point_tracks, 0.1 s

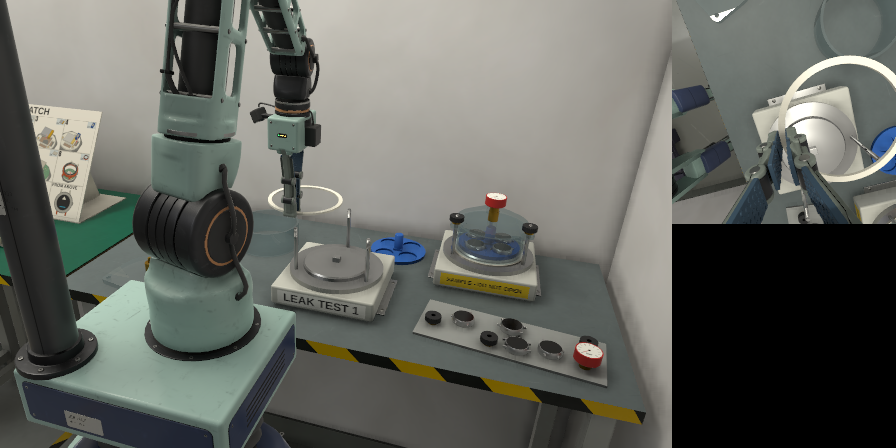R -86 -36 1025, -4 91 42, 31 -39 87, 8. Base. Camera 1437, 3 -91 -41
0: (291.4, 145.2, 0.974)
1: (288.4, 207.0, 1.013)
2: (293.7, 201.9, 1.037)
base: (0.000, 0.000, 0.000)

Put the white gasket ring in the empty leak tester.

0: (311.3, 152.0, 0.948)
1: (308.5, 214.7, 0.989)
2: (312.1, 210.7, 1.006)
